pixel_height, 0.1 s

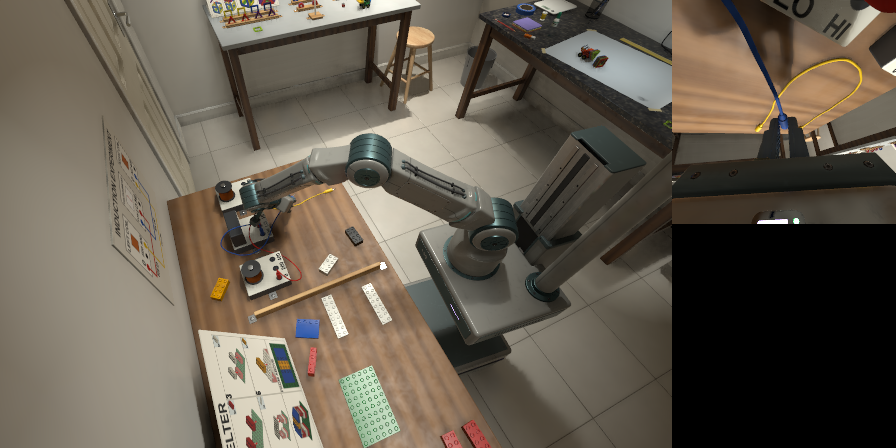R -157 890 734, 30 75 59, -83 -9 54, 10. Base. Camera 957, 0 82 58, 100 0 0

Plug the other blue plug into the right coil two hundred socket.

R287190103509506517490 B500500500
